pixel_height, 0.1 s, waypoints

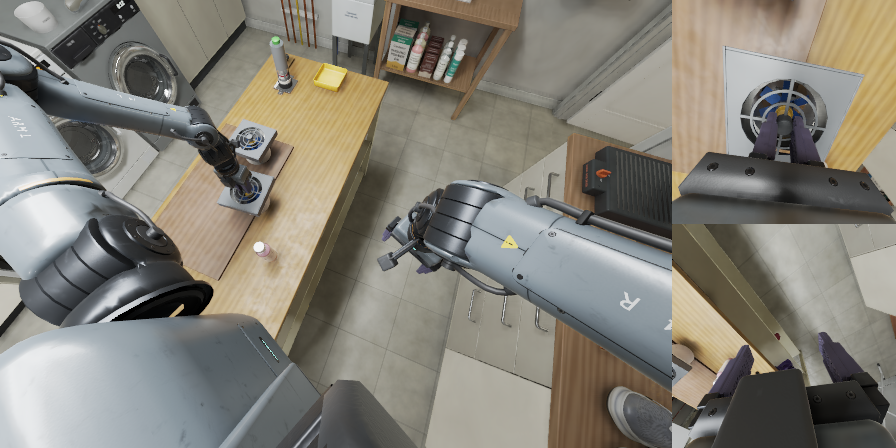R 158 505 116, 0 100 0, 70 0 -72, 94. L -331 718 398, 0 100 0, 96 0 -28, 22. Base. Camera 854, 0 94 34, 100 0 0

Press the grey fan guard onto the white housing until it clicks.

R404250350 L244187137500500500478 B499500500
